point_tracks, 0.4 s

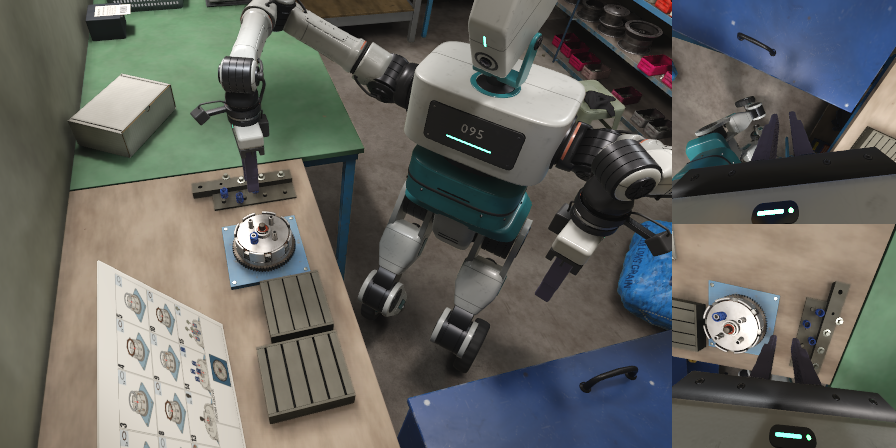R -187 -96 1067, -5 68 74, -32 -71 63, 28. L 352 104 800, -4 66 75, -67 54 -51, 20. Base. Camera 855, 5 -67 -74
0: (245.4, 135.6, 0.978)
1: (252.6, 186.8, 1.052)
2: (248.1, 172.6, 1.082)
10: (578.3, 239.6, 0.710)
11: (542.4, 293.3, 0.789)
12: (553.1, 278.7, 0.810)
base: (0.000, 0.000, 0.000)

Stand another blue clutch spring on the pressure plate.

0: (247.1, 128.2, 1.053)
1: (254.2, 176.1, 1.128)
2: (249.4, 163.1, 1.157)
10: (578.1, 239.5, 0.710)
11: (542.3, 293.2, 0.790)
12: (553.0, 278.7, 0.810)
